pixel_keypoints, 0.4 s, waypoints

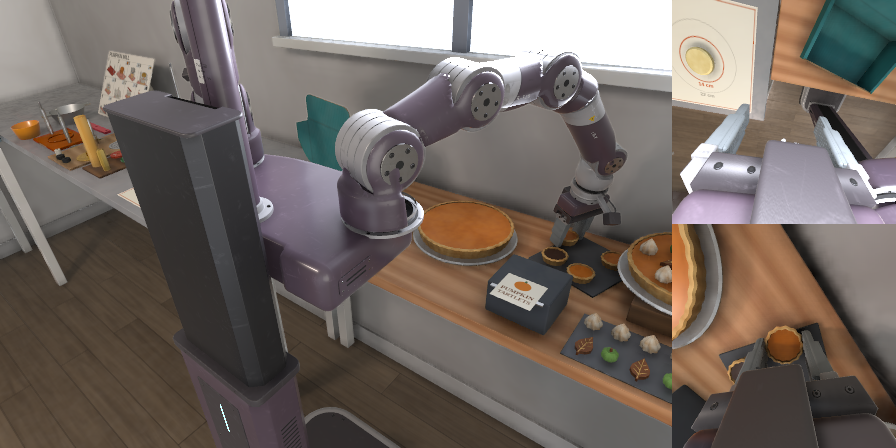R 531 27 1091, 2 73 69, 93 -26 25, 50. L -284 -278 1228, 8 84 53, 75 30 -59, 94. Base. Camera 675, -9 -84 -53

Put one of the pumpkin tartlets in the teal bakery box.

R747405459717477463741466462 L380268499404344499377333499
